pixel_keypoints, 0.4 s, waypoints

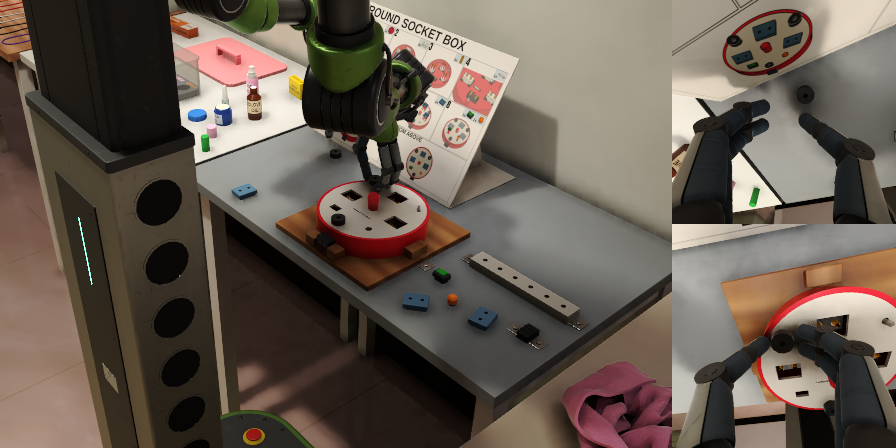R 75 -89 1530, 0 84 54, 58 44 -68, 30, tips 0 -25 146, 12 23 146, -12 23 147. L -19 -212 1728, -1 80 60, 18 60 -78, 32, tips 0 25 145, 12 -24 147, -12 -24 146. Base. Camera 836, 1 -84 -55

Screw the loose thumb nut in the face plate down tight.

R540343500524428489551429512t500500500i500500500m500500500 L491274500492361499488341501t500500500i500501500m500500500 B500500500
